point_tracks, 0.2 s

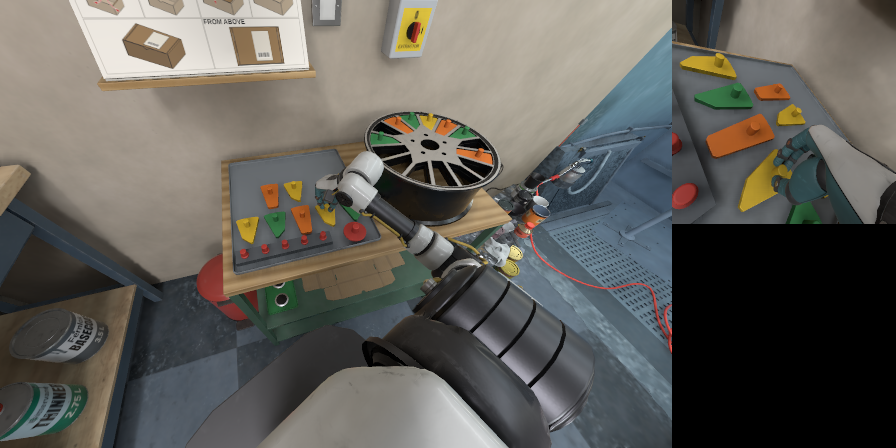R -29 -57 716, -5 60 80, -73 -56 38, 11, tips 15 33 125, 24 58 126, 6 59 126, -9 40 66, -21 39 60. Base. Head -40 49. Camera 1371, 5 -60 -80
0: (326.8, 176.1, 0.621)
1: (329.4, 207.6, 0.710)
2: (322.5, 202.5, 0.722)
3: (0.015, 0.033, 0.125)
4: (0.024, 0.058, 0.126)
5: (0.006, 0.059, 0.126)
6: (-0.009, 0.040, 0.066)
7: (-0.021, 0.039, 0.060)
base: (0.000, 0.000, 0.000)
head: (-0.690, 0.851)

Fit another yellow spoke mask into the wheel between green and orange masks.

0: (326.8, 176.7, 0.622)
1: (328.2, 207.2, 0.714)
2: (323.7, 203.8, 0.721)
3: (0.015, 0.037, 0.123)
4: (0.023, 0.056, 0.124)
5: (0.006, 0.057, 0.124)
6: (-0.010, 0.040, 0.065)
7: (-0.021, 0.039, 0.059)
head: (-0.689, 0.851)
